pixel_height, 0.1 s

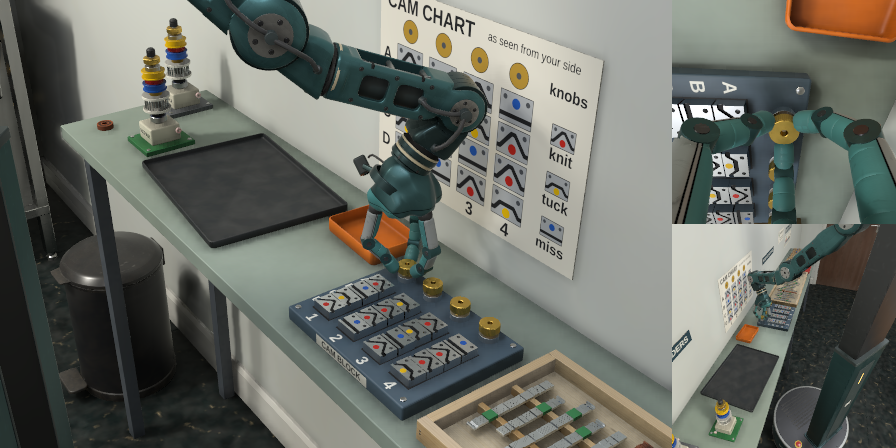R 92 680 1065, 5 100 0, 99 -5 13, 20, tips 0 -18 151, 15 9 151, -17 10 151. Base. Camera 729, -1 50 87, 100 1 0

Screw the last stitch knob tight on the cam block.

R406262050504561501485t500510496i486492492m516490491 B500500500
